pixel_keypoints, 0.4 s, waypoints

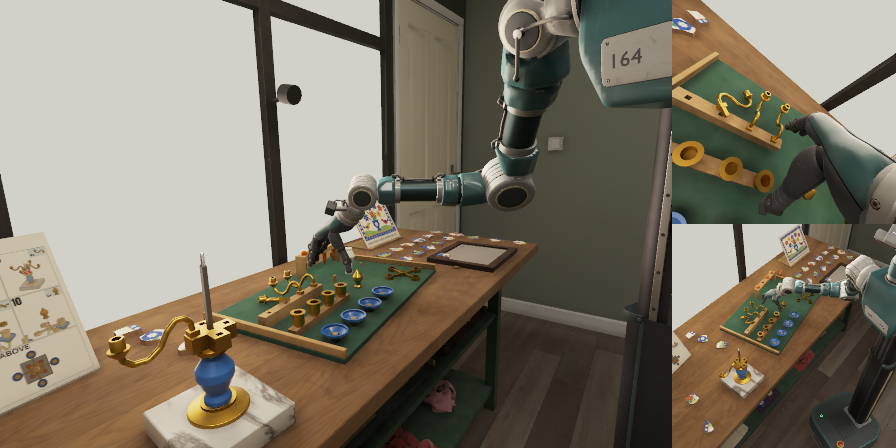R -19 108 967, 4 98 19, -78 -8 61, 96, tips 15 -18 120, 21 108 123, 4 112 123, -12 112 119, -28 108 100. Base. Camera 399, -4 -98 -19

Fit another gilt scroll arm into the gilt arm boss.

R490493499509565499475555499t500500500i500504498m500500500r500500500l499502498 B510428564
